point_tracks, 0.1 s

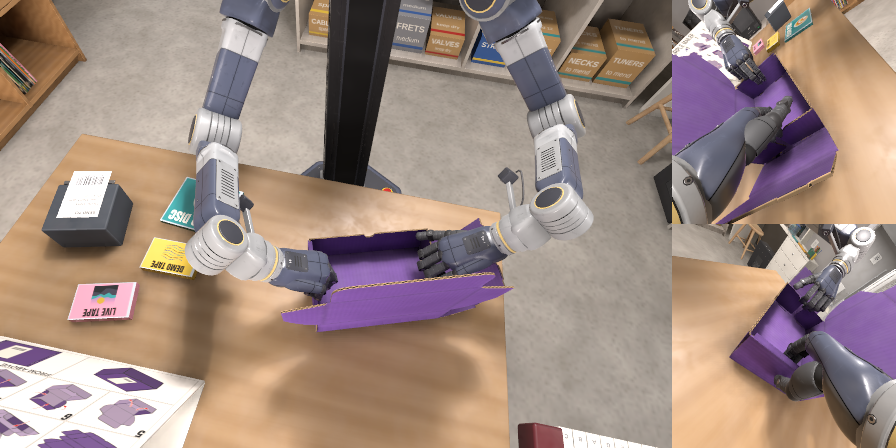R -43 116 707, 8 56 82, 99 -16 1, 5, tips 15 37 123, 23 57 124, 6 57 124, -10 44 56, -22 42 51. L 216 82 735, -7 50 86, 99 -8 13, 0, tips 64 -96 80, 23 -68 98, 5 -70 103, -12 -65 98, -30 -58 85. Base. Camera 1475, 5 -50 -86
0: (302.8, 252.4, 0.608)
1: (306.2, 284.4, 0.706)
2: (318.9, 282.3, 0.707)
3: (0.015, 0.037, 0.123)
4: (0.023, 0.057, 0.124)
5: (0.006, 0.057, 0.124)
6: (-0.010, 0.044, 0.056)
7: (-0.022, 0.042, 0.051)
10: (465.7, 235.6, 0.632)
11: (447.8, 263.7, 0.736)
12: (438.3, 264.7, 0.734)
13: (0.064, -0.096, 0.080)
14: (0.023, -0.068, 0.098)
15: (0.005, -0.070, 0.103)
16: (-0.012, -0.065, 0.098)
17: (-0.030, -0.058, 0.085)
base: (0.000, 0.000, 0.000)

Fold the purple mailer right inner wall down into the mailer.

0: (305.0, 256.7, 0.611)
1: (307.9, 285.5, 0.712)
2: (318.2, 284.0, 0.712)
3: (0.017, 0.049, 0.118)
4: (0.023, 0.055, 0.123)
5: (0.006, 0.053, 0.121)
6: (-0.010, 0.043, 0.056)
7: (-0.022, 0.042, 0.052)
10: (463.8, 237.0, 0.638)
11: (447.1, 264.3, 0.743)
12: (437.6, 265.3, 0.740)
14: (0.023, -0.069, 0.101)
16: (-0.013, -0.065, 0.099)
17: (-0.030, -0.059, 0.085)
